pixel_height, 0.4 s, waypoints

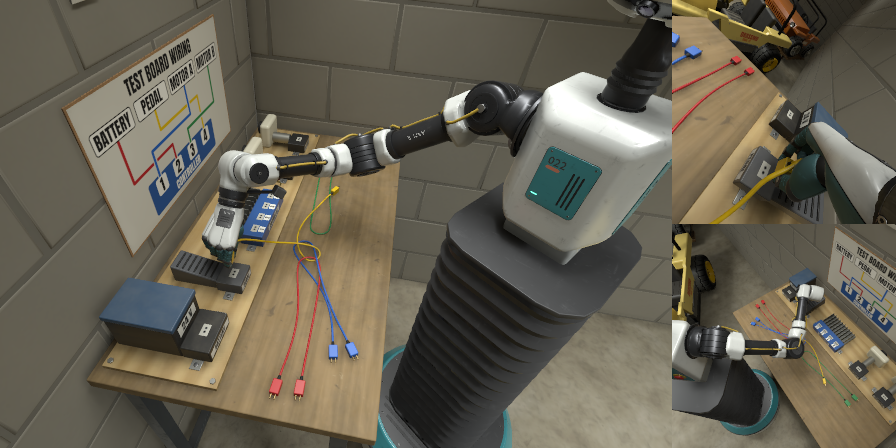R -214 685 594, -11 99 2, -16 0 -99, 5, tips 14 33 124, 16 60 125, 6 45 62, -10 43 56, -22 42 51. Base. Camera 782, 4 68 73, 100 -6 0

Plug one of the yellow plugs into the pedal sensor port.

R232264079499506486495t506539480i508462478m500500501r500500500l501500499 B500500500
